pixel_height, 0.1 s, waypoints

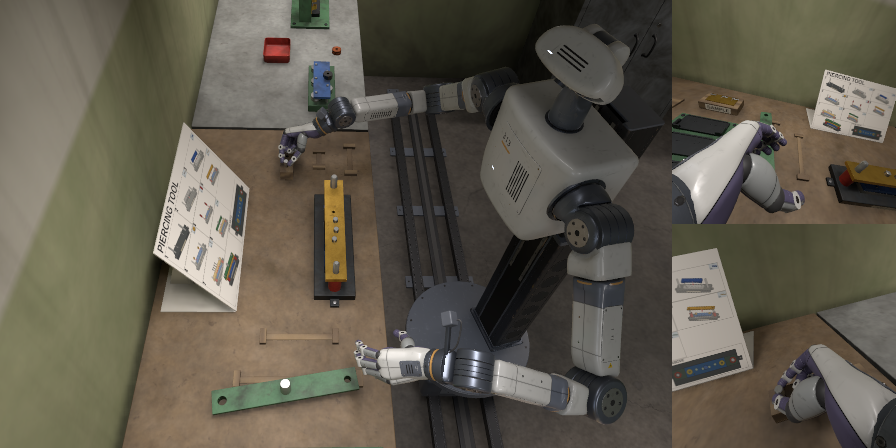R -101 1157 1140, -35 70 -63, -88 0 48, 3, tips 15 33 124, 16 57 125, 6 44 72, -10 40 64, -21 39 58. L 136 1021 486, -28 65 71, 93 0 36, 70, tips 15 -4 124, 21 -90 125, 4 -90 126, -13 -89 122, -28 -92 108. Base. Camera 1219, 3 79 61, 100 -4 0

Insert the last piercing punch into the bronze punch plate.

R285157072500500500499t502512496i502490497m500500496r500500497l501501497 L378340197499500499501t500500500r500500500l500501501 B500500500
